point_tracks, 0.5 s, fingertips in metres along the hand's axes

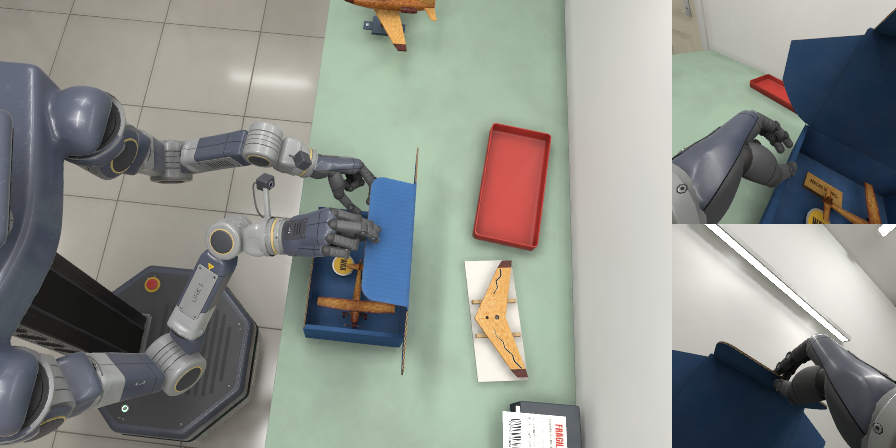R 56 18 977, 93 22 29, 35 -30 -89, 0, tips 16 40 124, 24 53 126, 7 53 125, -10 41 57, -22 41 51. L 55 -39 1207, 45 81 37, -81 55 -21, 19, tips 16 -30 125, 24 -64 125, 6 -64 125, -10 -40 66, -21 -39 59. Base. Camera 1224, 0 -36 -93
0: (299.6, 218.2, 0.942)
1: (367.0, 236.0, 0.986)
2: (371.9, 232.5, 0.969)
3 thumb: (0.016, 0.040, 0.124)
4 index: (0.024, 0.053, 0.126)
5 middle: (0.007, 0.053, 0.125)
6 ring: (-0.010, 0.041, 0.057)
7 little: (-0.022, 0.041, 0.051)
10: (335.3, 152.7, 1.162)
11: (354.3, 209.0, 1.203)
12: (370.0, 198.4, 1.211)
13 thumb: (0.016, -0.030, 0.125)
14 index: (0.024, -0.064, 0.125)
15 middle: (0.006, -0.064, 0.125)
16 ring: (-0.010, -0.040, 0.066)
17 little: (-0.021, -0.039, 0.059)
base: (0.000, 0.000, 0.000)

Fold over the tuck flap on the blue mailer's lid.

0: (302.7, 236.3, 1.022)
1: (371.9, 246.4, 1.032)
2: (373.3, 242.7, 1.014)
3 thumb: (0.019, 0.062, 0.115)
4 index: (0.020, 0.039, 0.120)
5 middle: (0.005, 0.041, 0.119)
6 ring: (-0.011, 0.043, 0.056)
7 little: (-0.021, 0.041, 0.051)
10: (335.8, 153.5, 1.164)
11: (354.2, 209.9, 1.205)
12: (370.6, 198.9, 1.214)
13 thumb: (0.009, -0.028, 0.124)
